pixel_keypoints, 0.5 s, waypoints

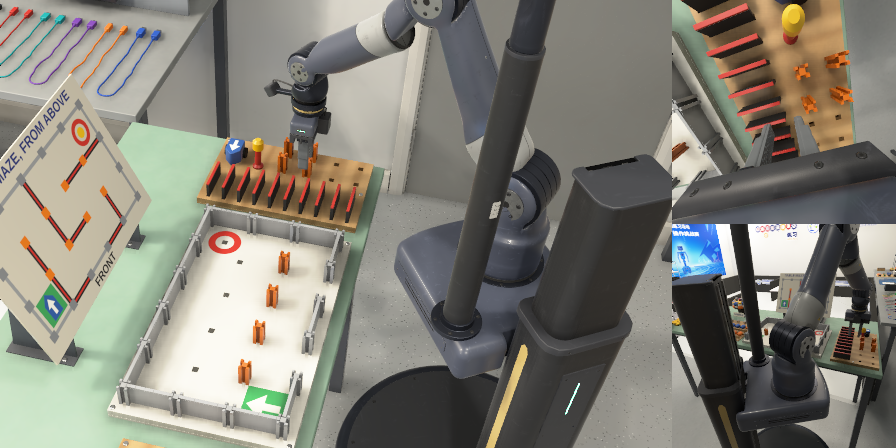R -63 -138 1725, -7 73 67, 21 -65 73, 31. Base. Camera 1168, 7 -73 -68

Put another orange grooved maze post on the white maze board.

R474318525469398525475377524 B500500500
